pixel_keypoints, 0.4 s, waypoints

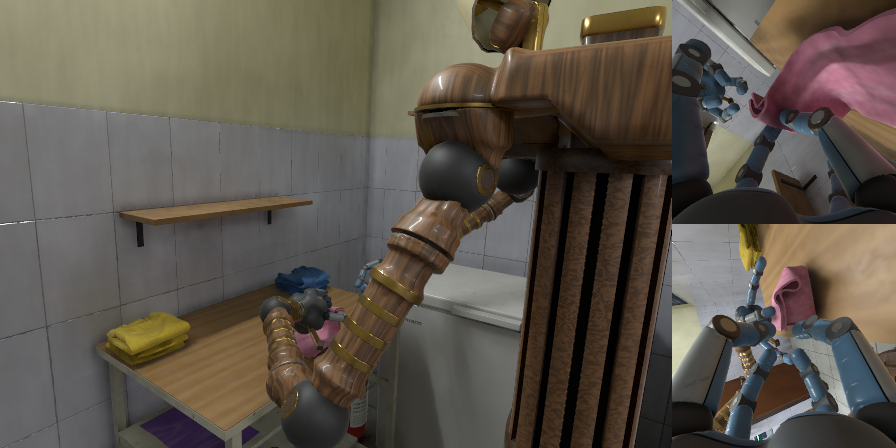R 97 226 1324, -83 45 -33, 56 72 -41, 36, tips 0 -28 179, 28 0 179, 0 28 179, -28 0 179. L -31 277 1261, 44 18 88, -21 97 -9, 3, tips 0 6 177, 115 0 177, 0 -17 180, -115 0 177. Base. Camera 592, 3 -98 -17

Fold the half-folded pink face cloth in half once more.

R552572499519586494530609493t500500499i501500500m500500500r499500500 L471630502490630502490624501t500494497i500500500m499515491r499500500 B500500500
